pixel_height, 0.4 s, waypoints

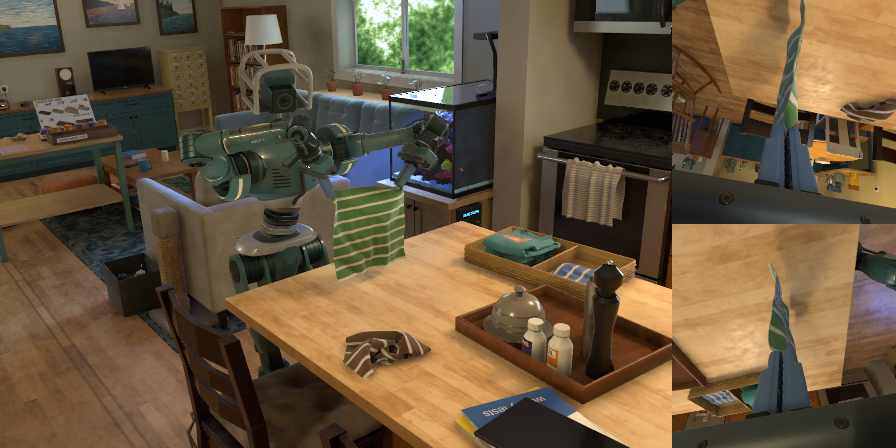R -42 534 1767, 33 91 24, -60 1 80, 2. L 165 556 1913, -57 71 -41, 58 0 -81, 3. Base. Camera 843, -2 33 94, 100 5 0

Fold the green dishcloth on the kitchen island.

R329192309500500500498 L399182287500500500502 B500500500
